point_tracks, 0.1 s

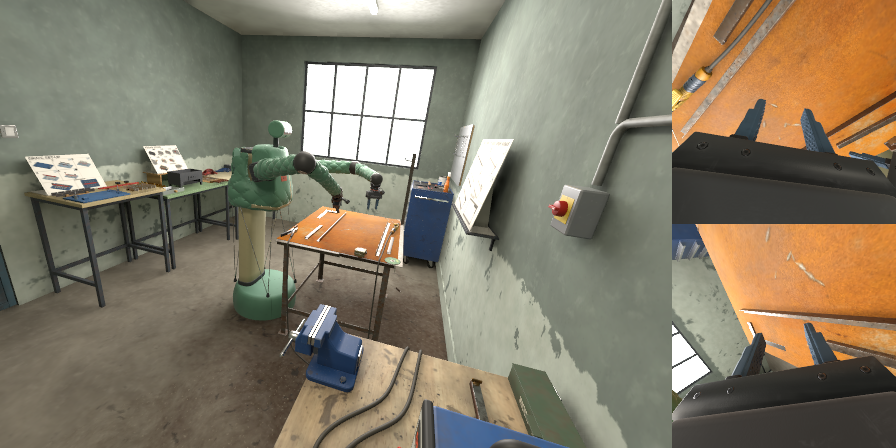R 24 -120 2102, 11 50 86, -27 85 -46, 55. L 262 -118 2027, -10 94 32, -95 0 -32, 51. Base. Camera 736, 9 -94 -32
0: (336.5, 197.8, 1.999)
1: (339.5, 203.0, 2.119)
2: (336.9, 211.1, 2.085)
10: (373.6, 190.5, 1.988)
11: (366.7, 206.6, 2.015)
12: (375.6, 206.8, 2.038)
base: (0.000, 0.000, 0.000)

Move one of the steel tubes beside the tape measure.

0: (336.9, 199.6, 2.012)
1: (340.1, 204.1, 2.133)
2: (337.5, 212.5, 2.100)
10: (378.0, 196.0, 1.964)
11: (370.8, 212.2, 1.995)
12: (380.2, 212.6, 2.009)
